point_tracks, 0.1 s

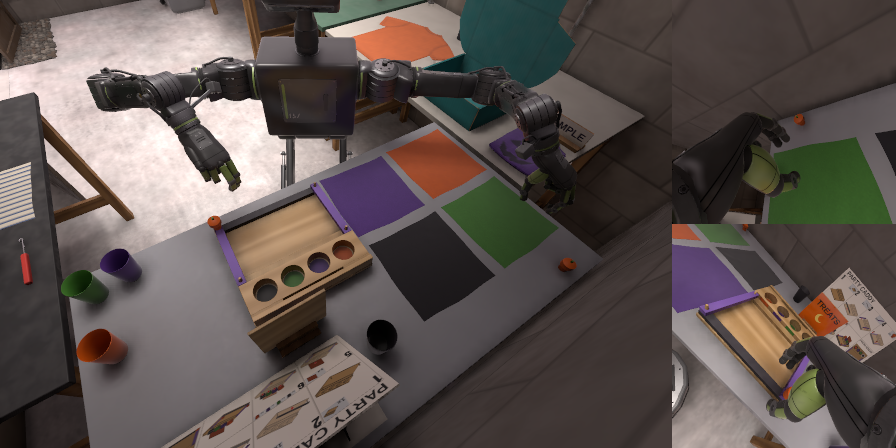R -280 -118 762, -2 56 83, 72 58 -38, 56, tips 15 11 124, 23 82 125, 6 82 125, -10 40 66, -21 39 59. L 503 -55 750, 1 63 78, -80 -47 38, 46, tips 15 -16 124, 24 -78 125, 6 -78 125, -10 -40 66, -21 -39 60. Base. Camera 725, 1 -56 -83
0: (208.6, 138.8, 0.663)
1: (215.8, 168.6, 0.777)
2: (233.3, 184.3, 0.748)
3: (0.015, 0.011, 0.124)
4: (0.023, 0.082, 0.125)
5: (0.006, 0.082, 0.125)
6: (-0.010, 0.040, 0.066)
7: (-0.021, 0.039, 0.059)
10: (565.3, 163.2, 0.657)
11: (523.1, 195.2, 0.763)
12: (551.3, 206.9, 0.737)
13: (0.015, -0.016, 0.124)
14: (0.024, -0.078, 0.125)
15: (0.006, -0.078, 0.125)
16: (-0.010, -0.040, 0.066)
17: (-0.021, -0.039, 0.060)
base: (0.000, 0.000, 0.000)

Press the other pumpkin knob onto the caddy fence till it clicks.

10: (572.9, 168.2, 0.654)
11: (529.8, 201.0, 0.758)
12: (559.3, 210.6, 0.736)
17: (-0.021, -0.039, 0.059)
